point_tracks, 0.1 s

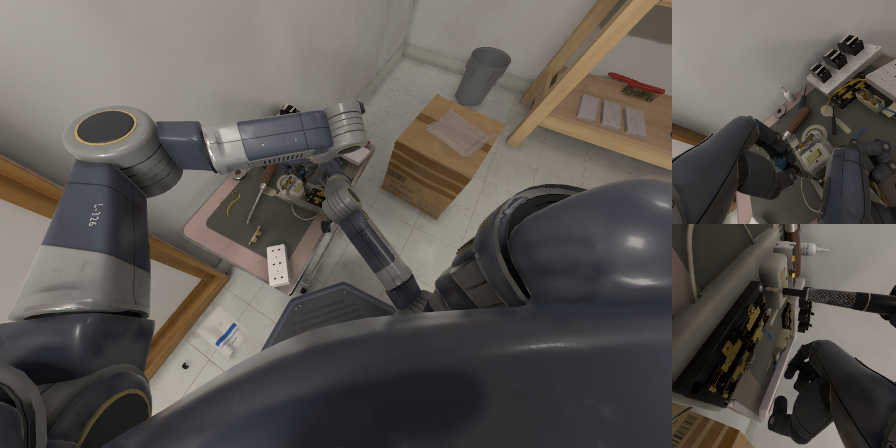R 17 -160 699, 48 -33 81, -80 -54 26, 13, tips 18 27 106, 18 67 108, 7 44 74, -10 40 66, -21 39 59. L -83 -133 581, -4 43 90, 85 49 -20, 5, tips 16 -36 124, 24 -55 125, 6 -58 125, -10 -43 56, -22 -42 51. Camera 1082, 0 -44 -90
0: (319.7, 178.2, 0.602)
1: (344.7, 174.4, 0.695)
2: (336.1, 169.3, 0.703)
3: (0.018, 0.027, 0.106)
4: (0.018, 0.067, 0.108)
5: (0.007, 0.044, 0.074)
6: (-0.010, 0.040, 0.066)
7: (-0.021, 0.039, 0.059)
10: (297.9, 135.4, 0.473)
11: (306.9, 173.9, 0.579)
12: (298.9, 169.6, 0.584)
13: (0.016, -0.036, 0.124)
14: (0.024, -0.055, 0.125)
15: (0.006, -0.058, 0.125)
16: (-0.010, -0.043, 0.056)
17: (-0.022, -0.042, 0.051)

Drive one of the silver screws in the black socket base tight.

6: (-0.010, 0.041, 0.066)
10: (297.5, 136.6, 0.473)
11: (305.7, 173.9, 0.580)
12: (299.4, 170.4, 0.584)
13: (0.017, -0.047, 0.121)
14: (0.023, -0.052, 0.124)
15: (0.006, -0.050, 0.121)
16: (-0.011, -0.043, 0.056)
17: (-0.021, -0.041, 0.051)
